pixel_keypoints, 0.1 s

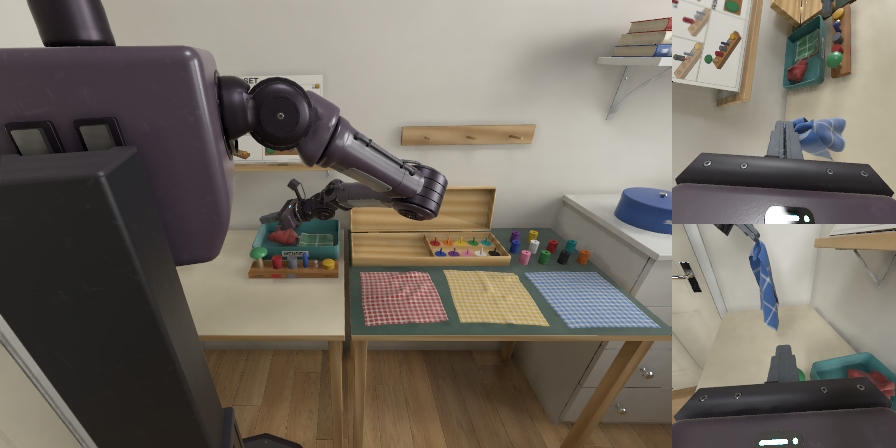R -225 -14 972, -91 18 37, 22 -54 81, 0. L -555 -127 907, 51 22 83, 1 96 -26, 1. Base. Camera 1482, -2 -88 -48

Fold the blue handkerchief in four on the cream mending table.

R455484496420497489424488501 L265409494312436495312430492 B500500500
